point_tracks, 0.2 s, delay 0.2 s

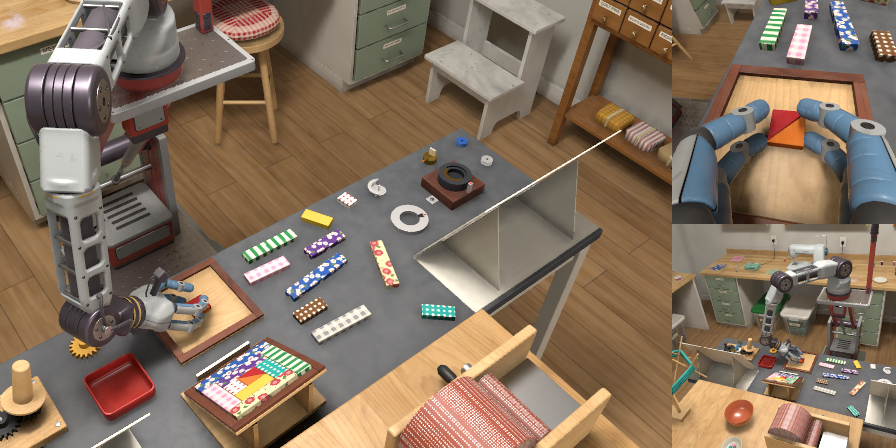R -288 155 1455, 53 -3 85, 74 50 -44, 24, tips 18 -20 146, 18 20 145, -18 26 147, -18 -25 147. Base. Camera 1200, 5 -70 -72
0: (146.0, 308.5, 1.353)
1: (183.6, 294.6, 1.465)
2: (198.1, 306.7, 1.445)
3: (0.018, -0.020, 0.146)
4: (0.018, 0.020, 0.145)
5: (-0.018, 0.026, 0.147)
6: (-0.018, -0.025, 0.147)
base: (0.000, 0.000, 0.000)

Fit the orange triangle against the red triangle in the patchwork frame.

0: (146.0, 308.0, 1.353)
1: (182.7, 293.4, 1.466)
2: (199.0, 307.1, 1.444)
3: (0.018, -0.025, 0.146)
4: (0.018, 0.025, 0.146)
5: (-0.018, 0.025, 0.146)
6: (-0.018, -0.024, 0.146)
